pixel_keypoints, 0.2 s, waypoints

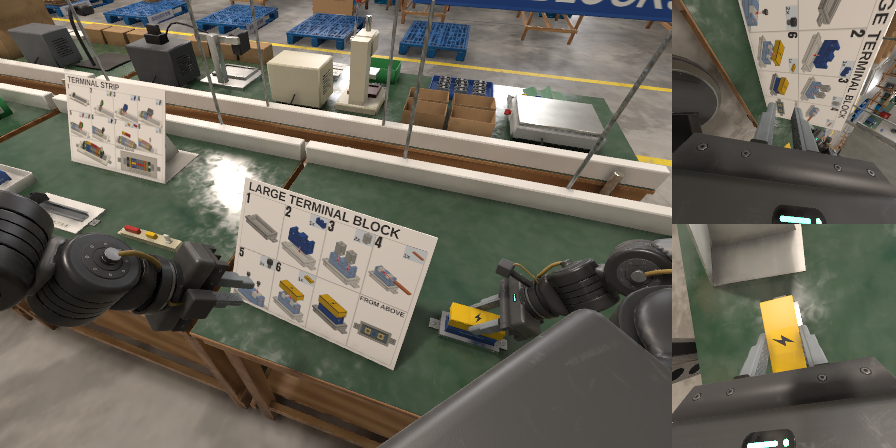R 296 200 669, -50 47 73, 33 -67 66, 41. L -151 104 497, 49 23 84, 58 -81 -11, 22. Head -29 46. Camera 1511, 0 -70 -72

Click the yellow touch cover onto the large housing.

R692617505638657510639626499 L332590500 E501500
